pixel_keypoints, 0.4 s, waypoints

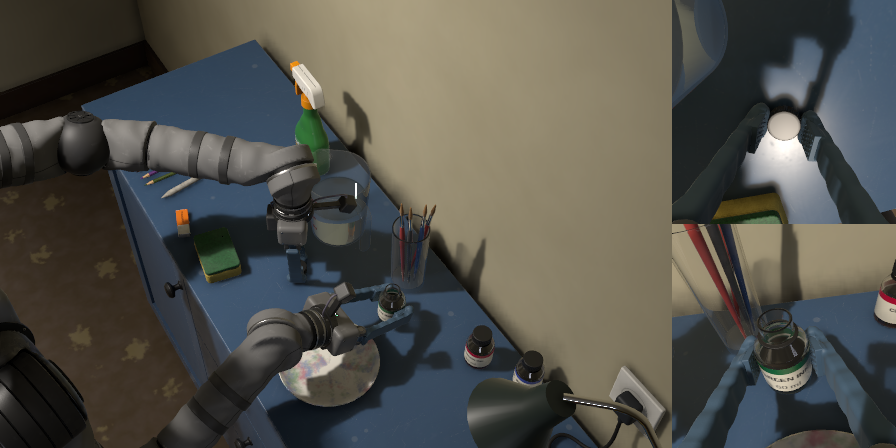R 99 136 1544, 77 -17 61, 56 64 -53, 40. L -70 75 1640, 1 64 77, -4 77 -64, 30. Camera 2131, -2 -64 -77

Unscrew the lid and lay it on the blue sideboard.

R546652502594620496609653498 L458499502460586498462540506
